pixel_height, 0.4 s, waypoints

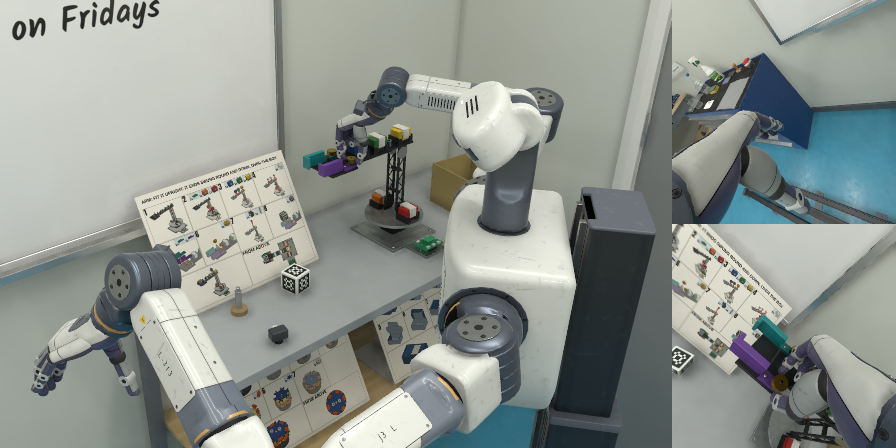R 45 743 1681, 0 100 -1, -78 1 63, 16, tips 14 25 124, 18 67 126, 7 45 69, -10 41 62, -22 40 56. L -332 707 814, 0 100 0, 98 0 -19, 96, tips 15 12 123, 21 -106 124, 4 -106 125, -13 -107 122, -28 -104 102. Base. Camera 1039, 1 48 87, 100 -1 0

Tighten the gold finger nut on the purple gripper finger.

R350156296500500500484t491513500i510488499m500499500r500500500l500500500 B500500500
